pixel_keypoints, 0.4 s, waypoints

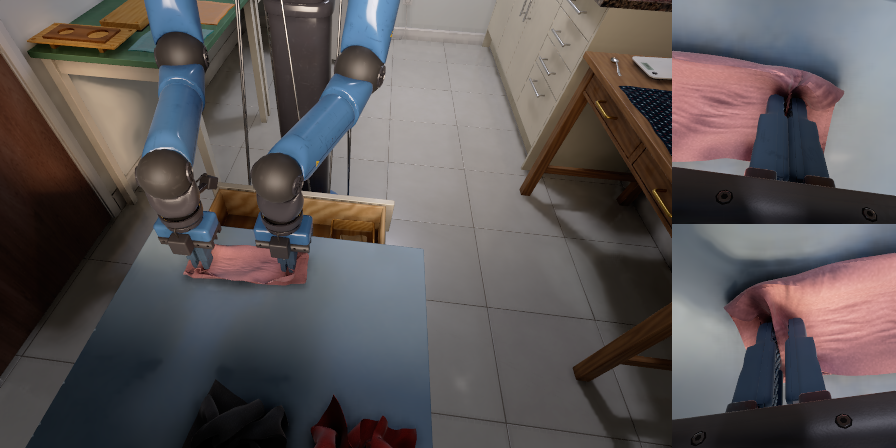R -263 70 711, -3 65 76, 99 10 -4, 10. L -93 77 711, -2 65 76, 99 10 -6, 4. Base. Camera 727, 3 -65 -76

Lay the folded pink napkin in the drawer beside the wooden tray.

R353494506364552505376555505 L444499505454559505445557505 B500500500
